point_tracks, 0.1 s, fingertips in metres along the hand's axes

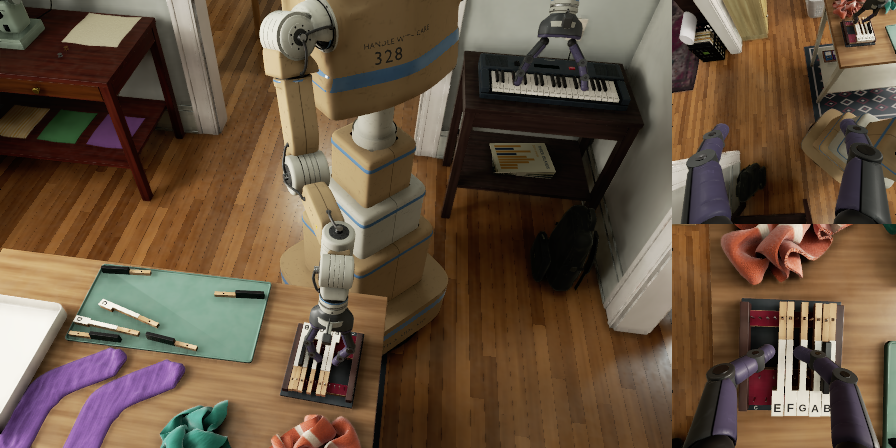R -18 295 1179, -8 86 51, -98 -16 11, 21, tips 0 -19 146, 0 19 146. L 496 -326 1237, -8 97 24, -98 -12 16, 126, tips 0 75 146, 0 -74 147. Base. Camera 1149, 0 -65 -76
0: (330.9, 315.2, 1.117)
1: (336.0, 358.9, 1.176)
2: (317.6, 355.4, 1.181)
3 thumb: (0.000, -0.019, 0.146)
4 index: (0.000, 0.019, 0.146)
10: (559.6, 26.4, 1.207)
11: (517.5, 79.0, 1.248)
12: (583.7, 83.9, 1.225)
13 thumb: (0.000, 0.075, 0.146)
14 index: (0.000, -0.074, 0.147)
base: (0.000, 0.000, 0.000)

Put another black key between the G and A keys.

0: (324.7, 304.2, 1.112)
1: (328.5, 349.7, 1.169)
2: (310.9, 344.9, 1.176)
4 index: (0.000, 0.018, 0.146)
10: (559.7, 26.4, 1.207)
11: (517.6, 79.0, 1.248)
12: (583.7, 83.9, 1.225)
